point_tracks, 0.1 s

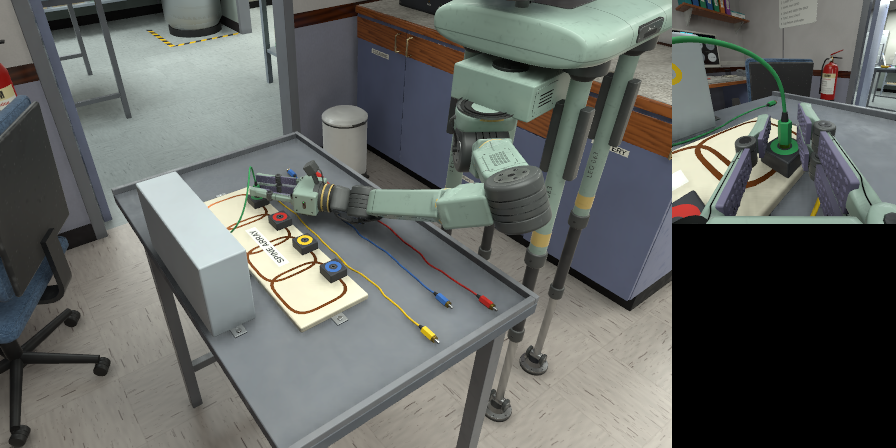R -173 -84 1199, -96 -16 24, 29 -56 77, 28. Base. Camera 1531, -2 -81 -59
0: (309.3, 194.1, 1.170)
1: (255.7, 192.0, 1.180)
2: (264.2, 181.3, 1.218)
base: (0.000, 0.000, 0.000)

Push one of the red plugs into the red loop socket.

0: (315.0, 192.0, 1.160)
1: (261.2, 190.5, 1.172)
2: (269.6, 179.6, 1.209)
